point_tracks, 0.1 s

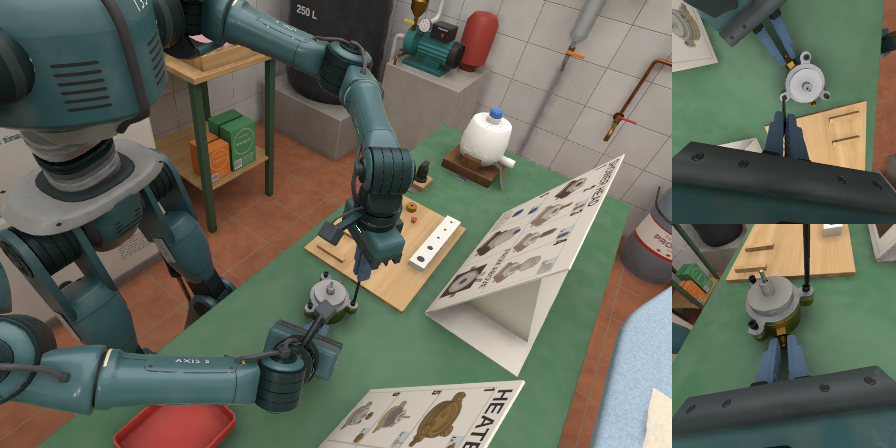R -32 189 725, 20 -6 98, 93 31 -17, 11. L 44 79 683, -11 72 68, -40 -66 63, 4. Base. Camera 652, 12 -72 -68
0: (297.8, 354.0, 0.607)
1: (309.0, 325.7, 0.727)
2: (325.2, 332.0, 0.722)
10: (373.8, 217.8, 0.600)
11: (358.0, 264.5, 0.690)
12: (364.4, 275.2, 0.675)
base: (0.000, 0.000, 0.000)

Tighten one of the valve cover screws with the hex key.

0: (297.6, 353.9, 0.607)
1: (311.8, 326.8, 0.726)
2: (322.2, 330.8, 0.723)
10: (373.2, 217.4, 0.601)
11: (355.7, 266.7, 0.686)
12: (365.5, 272.7, 0.679)
